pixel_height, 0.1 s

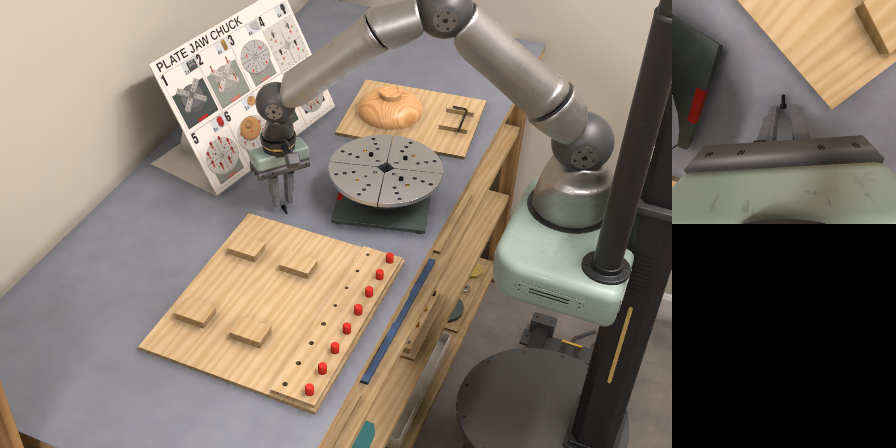R -107 1178 1475, 2 100 -5, -90 0 -44, 18. Base. Camera 1205, 0 65 76, 100 0 0

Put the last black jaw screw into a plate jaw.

R281194034478500488500 B500500500
